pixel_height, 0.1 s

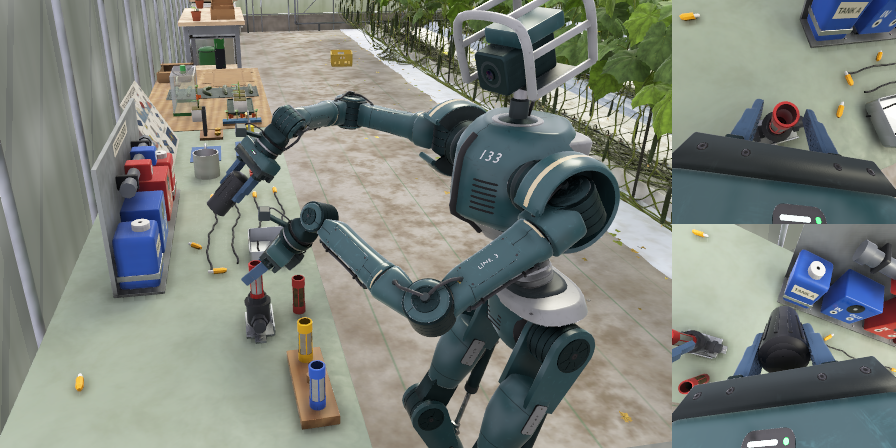R -246 534 1350, -66 75 -10, -55 -38 75, 51. L -179 655 1172, -69 70 19, 26 0 97, 56. Base. Camera 792, 0 42 91, 100 0 0

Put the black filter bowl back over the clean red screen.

R232189259501500497491 L263265158
